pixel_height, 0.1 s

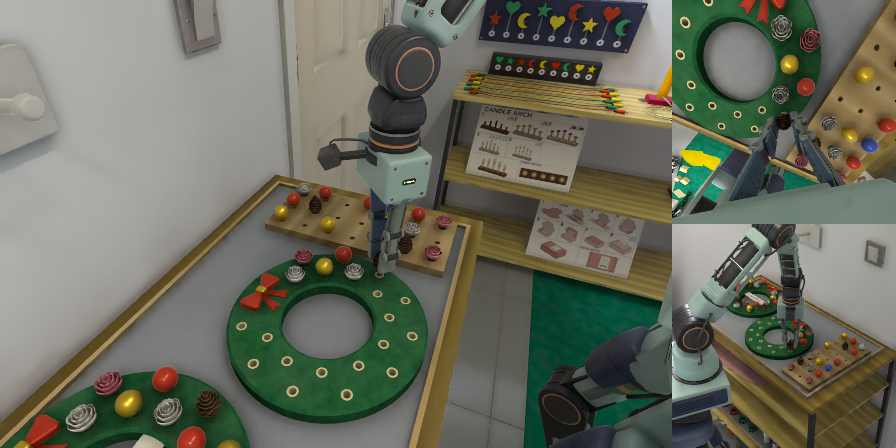R 74 396 464, 0 100 0, -35 0 94, 23. Base. Camera 471, 1 59 81, 100 -1 0

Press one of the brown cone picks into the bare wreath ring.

R380258063500500500491 B500500500
